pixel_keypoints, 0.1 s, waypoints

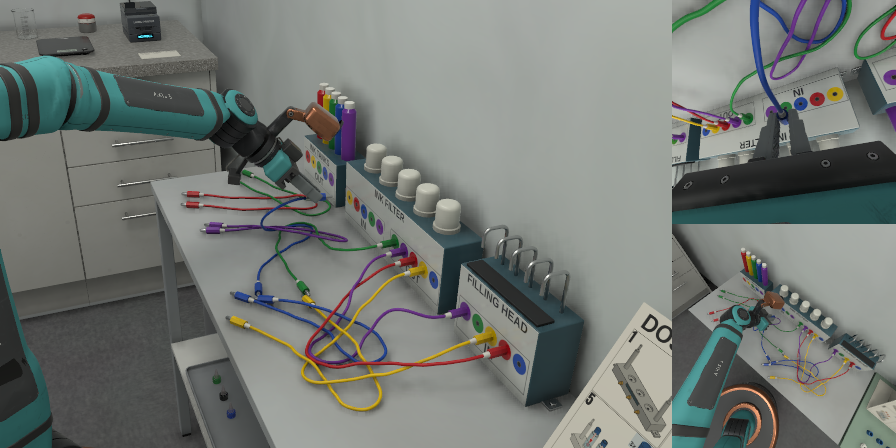R -43 -60 1378, 67 58 46, -20 -45 87, 13. Camera 710, 2 -89 -46

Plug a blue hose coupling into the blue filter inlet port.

R456415518498470530495464521
